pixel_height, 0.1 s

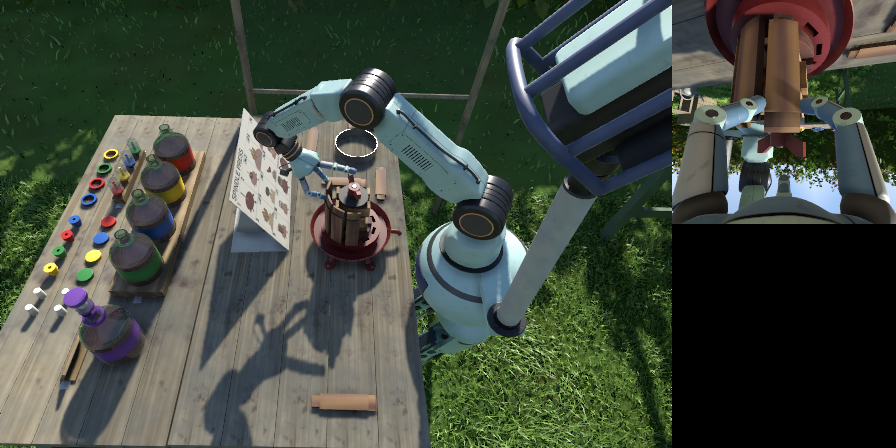R 3 943 867, 66 73 -18, 57 -34 75, 98, tips 0 -31 146, 22 15 148, -98 57 127. Base. Camera 1165, 2 79 61, 100 -3 0

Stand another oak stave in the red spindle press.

R329189215500500500485t500507498i493491497m500500500 B500500500
